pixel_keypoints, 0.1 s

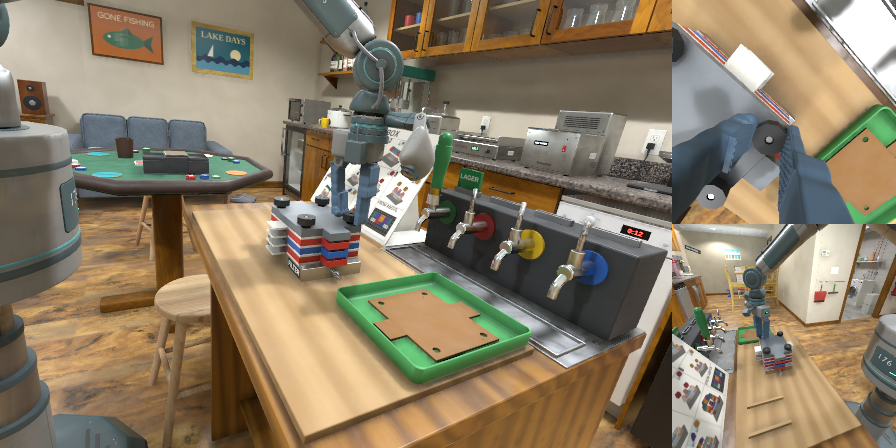R 40 -13 638, -10 95 30, 82 25 -51, 28. Camera 295, 10 -95 -30

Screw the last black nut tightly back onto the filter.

R526388494516486489522492499
